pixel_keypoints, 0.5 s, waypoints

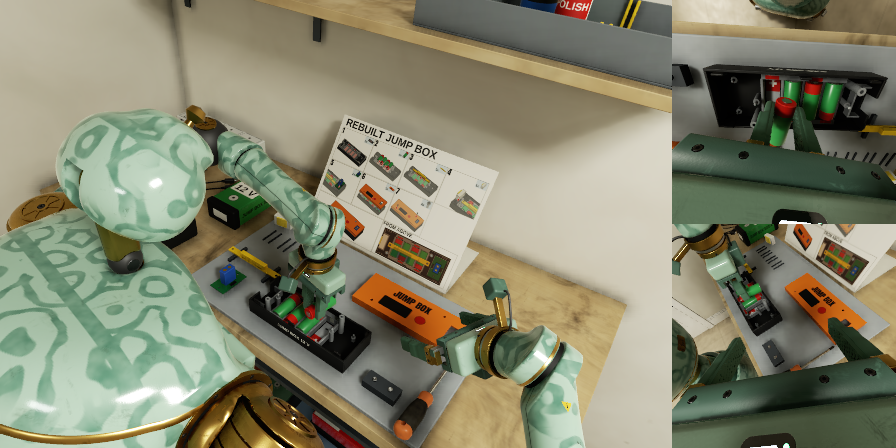R 166 174 783, -42 1 91, 88 -25 41, 110. L -43 164 953, -7 78 63, -67 -50 55, 25. Base. Camera 804, 5 -79 -61

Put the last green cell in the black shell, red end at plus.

R653683500 L482574494472633490487647498 B500500500
